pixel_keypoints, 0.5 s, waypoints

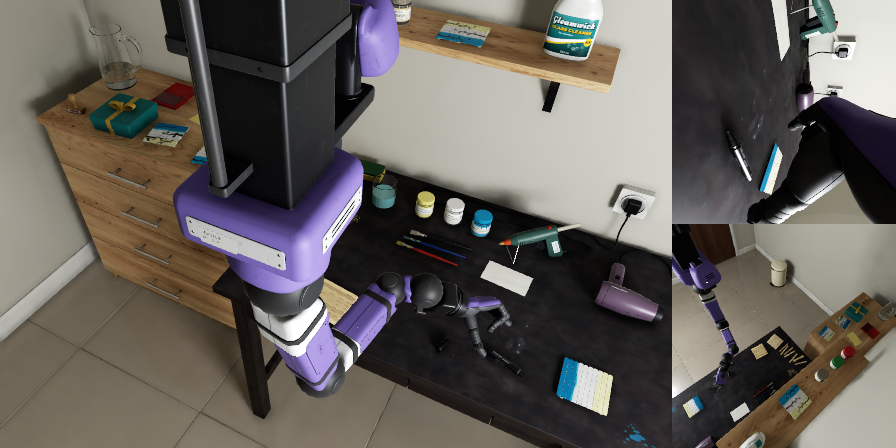R 378 266 1276, 53 85 8, 70 -48 53, 66, tips 16 -10 122, 15 103 119, 6 38 89, -9 32 80, -20 34 76. Base. Camera 1143, 1 -72 -69

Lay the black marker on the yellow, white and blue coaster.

R640627509660700515672677503t499521500i500484504m500499498r500499497l502498495
